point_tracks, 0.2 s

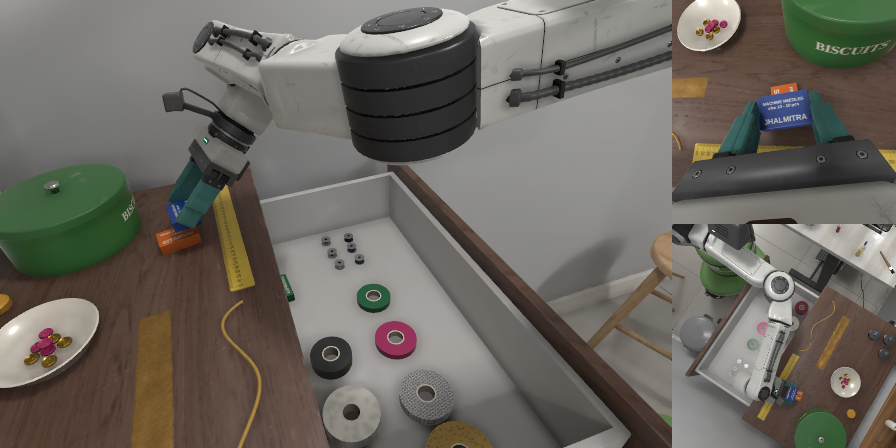R -234 -26 608, -58 80 16, -48 -49 73, 59. Camera 551, -7 -80 -59
0: (224.4, 140.9, 0.589)
1: (188.3, 218.4, 0.579)
2: (177.7, 194.9, 0.636)

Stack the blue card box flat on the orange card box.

0: (215.6, 153.0, 0.592)
1: (179.2, 229.8, 0.583)
2: (169.8, 206.2, 0.638)
